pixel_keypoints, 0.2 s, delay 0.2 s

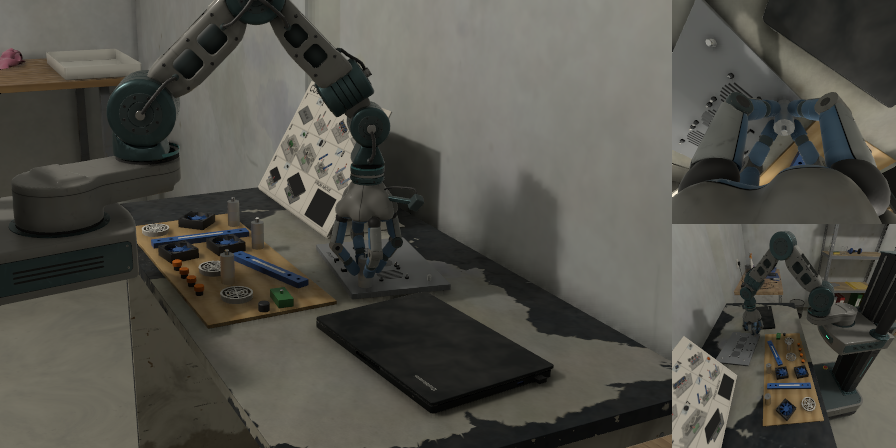R 54 75 1625, -1 95 32, -97 8 -25, 21, tips 0 -20 156, 20 0 156, 0 20 157, -20 0 156. Base. Camera 641, 1 -95 -32

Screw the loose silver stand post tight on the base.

R530465500539556505518563495t500496500i505500500m500505501r496500500 B500500500
